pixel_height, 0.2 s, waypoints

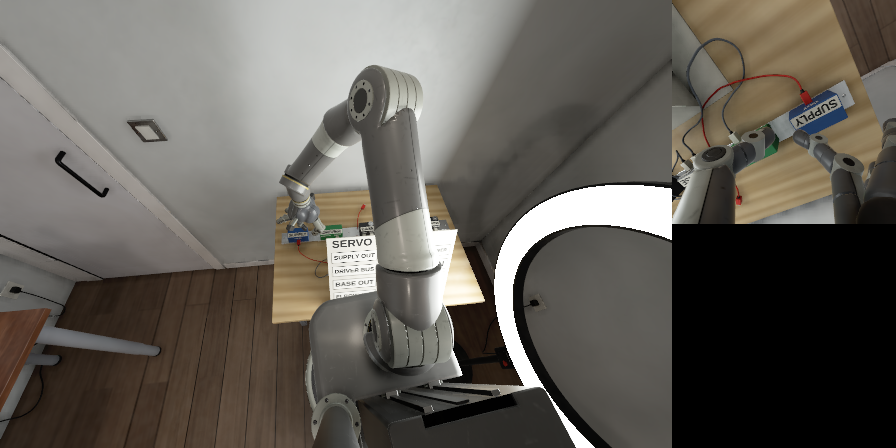R -107 841 504, 5 100 -3, -87 5 48, 23, tips 0 -24 176, 30 124 158, 0 22 178, -30 124 157. Base. Camera 940, 0 85 53, 100 0 0

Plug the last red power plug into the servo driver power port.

R314224102500533501501i500500500m500500500r500500500 B500500500
